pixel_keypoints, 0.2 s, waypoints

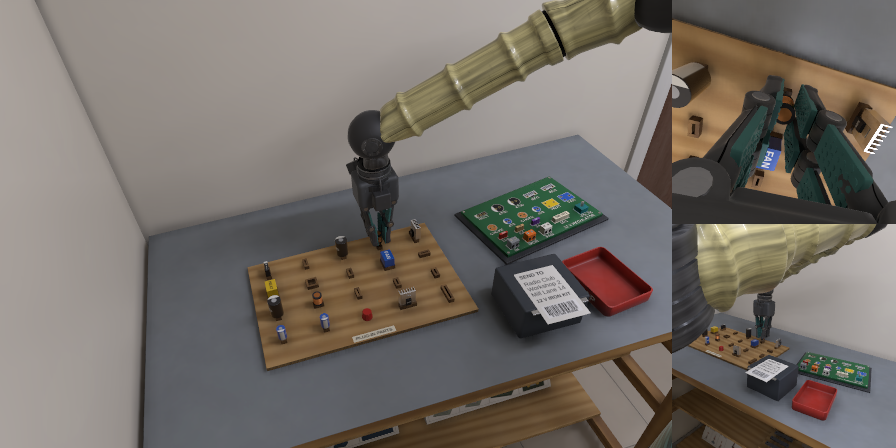R 87 14 1060, 10 75 65, 96 -24 13, 13. Base. Camera 766, -9 -75 -65

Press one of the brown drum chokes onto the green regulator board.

R545422483541497483553491484 B500500500
